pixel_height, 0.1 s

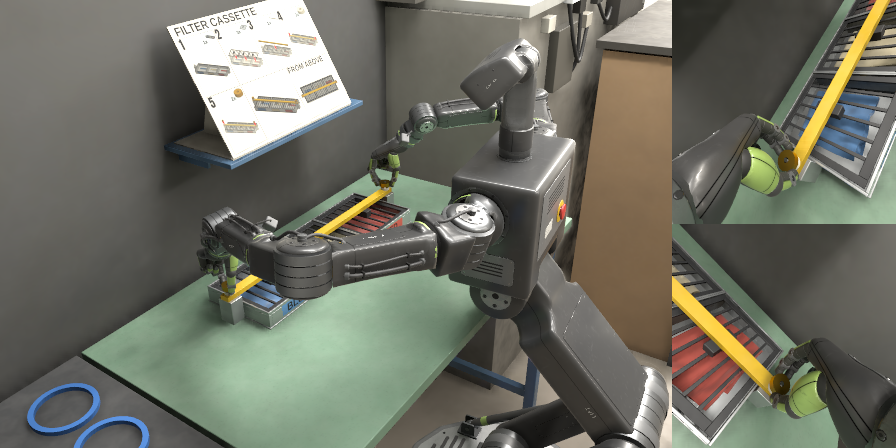R 100 818 1741, -1 100 0, -91 -1 41, 25, tips 15 27 125, 24 66 126, 6 67 126, -10 40 66, -21 39 60. L -277 818 1246, 0 100 -1, 37 -1 -93, 27, tips 15 -25 125, 24 -67 126, 6 -67 126, -10 -40 67, -21 -39 60. Base. Camera 915, -2 48 88, 100 5 0

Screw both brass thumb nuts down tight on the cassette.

R384180097500500500485t501510498i499494498m500496498r500500500l500500500 L228282097500500500485t501491497i500502499m500502498r500500498l500500498
